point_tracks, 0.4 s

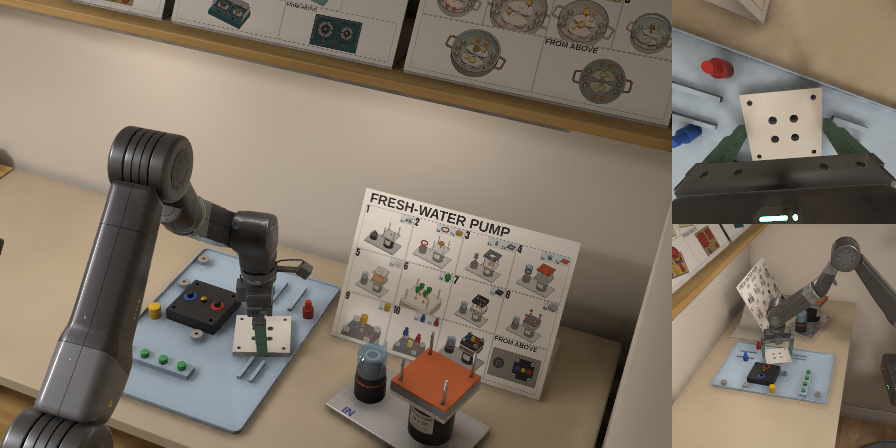R -142 205 1822, 2 84 54, 1 54 -84, 110. Base. Camera 1219, 4 -83 -56
0: (258.8, 278.0, 1.757)
1: (264.3, 307.2, 1.877)
2: (260.9, 349.4, 1.768)
base: (0.000, 0.000, 0.000)

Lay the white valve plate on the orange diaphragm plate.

0: (259.0, 280.5, 1.755)
1: (264.2, 308.3, 1.875)
2: (260.7, 351.7, 1.767)
